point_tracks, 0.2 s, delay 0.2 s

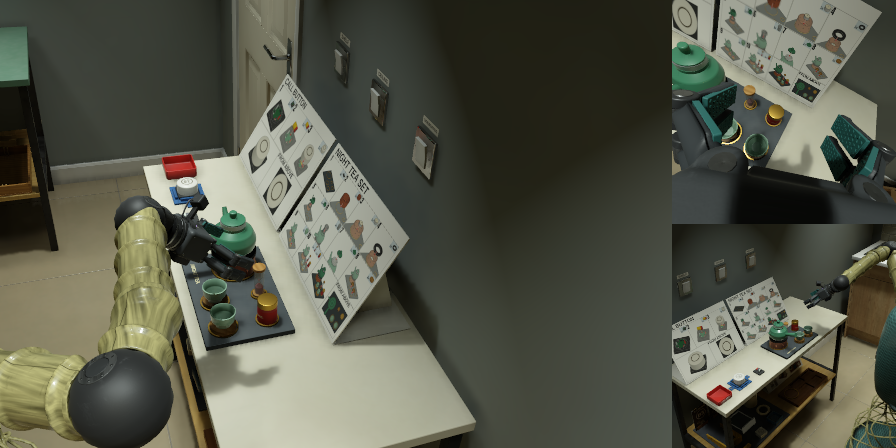R -211 61 1406, 59 29 75, 58 49 -65, 112. Base. Camera 1099, 7 -82 -57
0: (185.8, 236.7, 1.315)
1: (215.0, 236.8, 1.448)
2: (246.8, 271.0, 1.363)
base: (0.000, 0.000, 0.000)

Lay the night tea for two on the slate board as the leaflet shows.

0: (180.8, 234.0, 1.304)
1: (209.9, 234.9, 1.437)
2: (242.1, 269.0, 1.353)
